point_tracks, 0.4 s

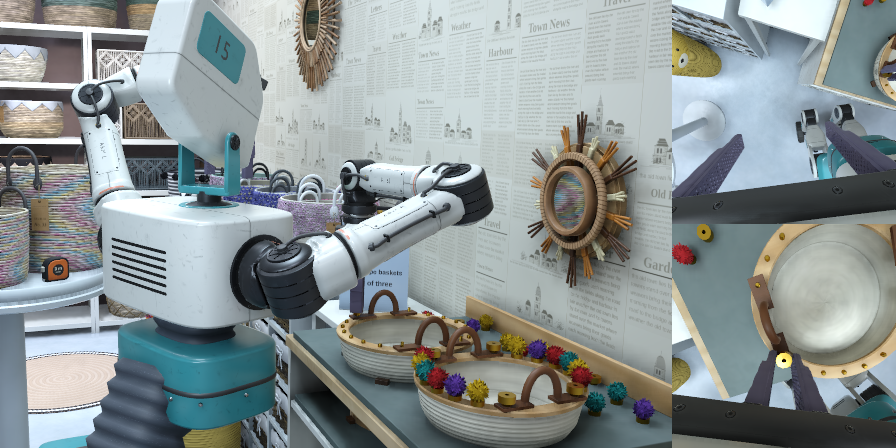R 42 161 1461, -2 99 15, -12 14 -98, 24. L -240 -118 1625, -2 99 14, 70 11 -70, 128. Base. Camera 1274, 2 -99 -14
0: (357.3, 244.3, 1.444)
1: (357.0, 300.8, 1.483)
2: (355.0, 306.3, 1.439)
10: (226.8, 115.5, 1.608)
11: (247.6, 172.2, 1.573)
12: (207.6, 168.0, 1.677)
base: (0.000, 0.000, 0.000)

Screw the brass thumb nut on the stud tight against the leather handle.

0: (357.4, 244.2, 1.444)
1: (359.1, 302.5, 1.469)
2: (352.8, 304.4, 1.453)
10: (226.9, 115.5, 1.608)
11: (247.6, 172.2, 1.573)
12: (207.7, 168.1, 1.677)
